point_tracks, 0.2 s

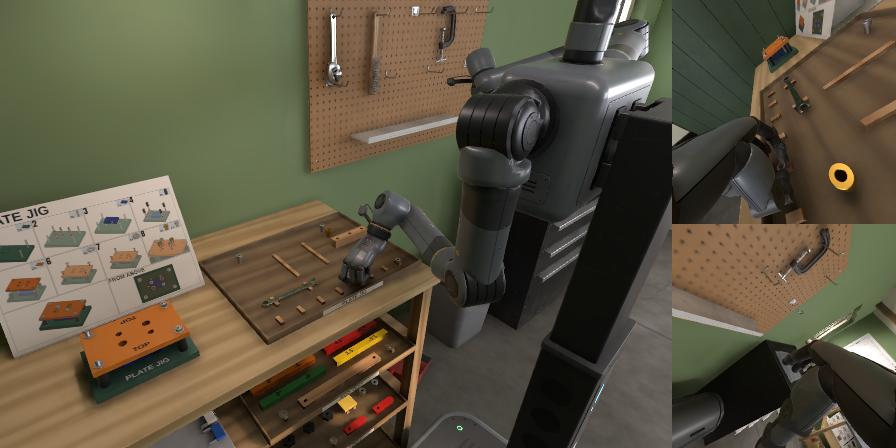R 481 -388 1379, 29 72 64, 28 -70 66, 96, tips 17 -13 122, 29 106 123, 6 107 125, -18 107 121. L 54 155 1104, -1 88 48, 69 -34 64, 1, tips 17 -33 107, 25 -58 108, 6 -44 68, -13 -41 60. Base. Camera 687, 1 -87 -49
0: (477.3, 71.9, 1.303)
1: (479.0, 115.3, 1.341)
2: (480.6, 97.4, 1.417)
3: (0.017, -0.013, 0.122)
4: (0.029, 0.106, 0.123)
5: (0.006, 0.107, 0.125)
6: (-0.018, 0.107, 0.121)
10: (357.1, 242.9, 1.046)
11: (358.0, 279.8, 1.111)
12: (352.8, 283.2, 1.097)
13: (0.017, -0.033, 0.107)
14: (0.025, -0.058, 0.108)
15: (0.006, -0.044, 0.068)
16: (-0.013, -0.041, 0.060)
base: (0.000, 0.000, 0.000)

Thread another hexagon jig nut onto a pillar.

0: (477.3, 71.8, 1.303)
1: (479.0, 115.3, 1.341)
2: (480.6, 97.4, 1.417)
4: (0.029, 0.106, 0.124)
10: (357.2, 239.5, 1.042)
11: (358.1, 276.9, 1.105)
12: (353.1, 280.1, 1.093)
13: (0.018, -0.036, 0.106)
14: (0.025, -0.055, 0.107)
15: (0.006, -0.044, 0.065)
16: (-0.013, -0.042, 0.058)
